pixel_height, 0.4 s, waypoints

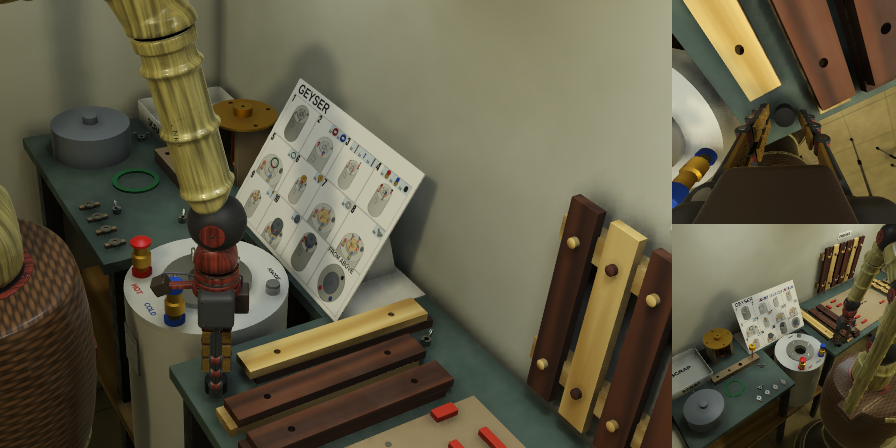R -118 954 1053, 0 100 0, 9 0 -100, 47. Base. Camera 986, 4 54 84, 100 -7 0

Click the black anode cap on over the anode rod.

R215376025500500500500 B500500500
